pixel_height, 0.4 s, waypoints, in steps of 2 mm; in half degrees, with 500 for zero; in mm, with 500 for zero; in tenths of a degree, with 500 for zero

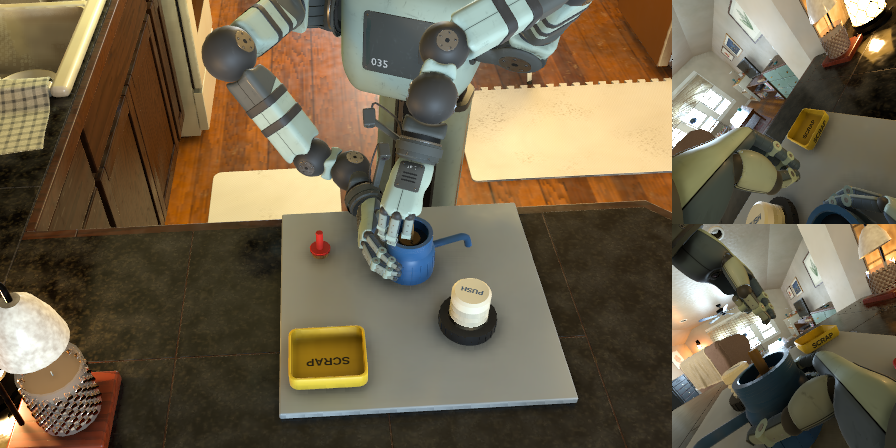R 91 833 800, 81 17 -56, -57 -2 -82, 73, tips 13 -4 105, 17 83 105, 3 81 107, -11 82 104. L 55 741 744, -10 99 -1, 29 4 96, 0, tips 12 -34 104, 20 -42 105, 5 -43 106, -9 -34 55. Base. Camera 1799, -2 69 72, 100 3 0

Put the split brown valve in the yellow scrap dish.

R408248484500500500485t499528501i498487502m502486499r501495501 L387231528500500500500t501496498i500502500m500501498r500500498 B500500500
